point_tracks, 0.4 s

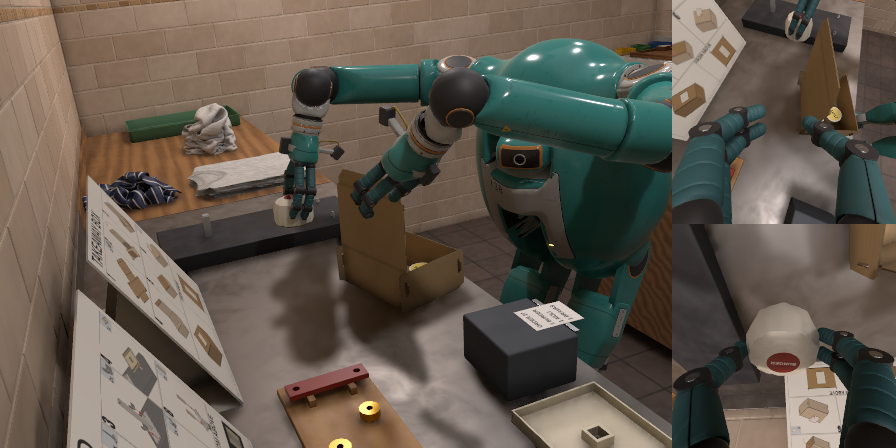R -85 -38 1252, -18 95 27, 32 31 -89, 72, tips 0 -47 146, 12 43 147, -12 43 146. L 68 -37 941, -34 49 80, 81 -28 52, 40, tips 0 29 146, 12 -28 146, -12 -28 147. Base. Camera 542, -10 -93 -36
0: (302.4, 145.1, 1.219)
1: (286.8, 197.5, 1.293)
2: (298.8, 210.7, 1.210)
3: (0.000, -0.047, 0.146)
4: (0.012, 0.043, 0.147)
5: (-0.012, 0.043, 0.146)
10: (415.8, 152.2, 0.845)
11: (395.3, 193.4, 0.956)
12: (364.8, 203.8, 0.925)
13: (0.000, 0.029, 0.146)
14: (0.012, -0.028, 0.146)
15: (-0.012, -0.028, 0.147)
base: (0.000, 0.000, 0.000)

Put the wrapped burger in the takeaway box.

0: (360.3, 141.8, 1.206)
1: (347.0, 193.8, 1.283)
2: (349.6, 206.3, 1.211)
3: (0.000, -0.032, 0.145)
4: (0.012, 0.032, 0.146)
5: (-0.012, 0.030, 0.145)
10: (415.8, 152.7, 0.845)
11: (395.5, 193.9, 0.957)
12: (364.9, 204.4, 0.926)
14: (0.012, -0.028, 0.147)
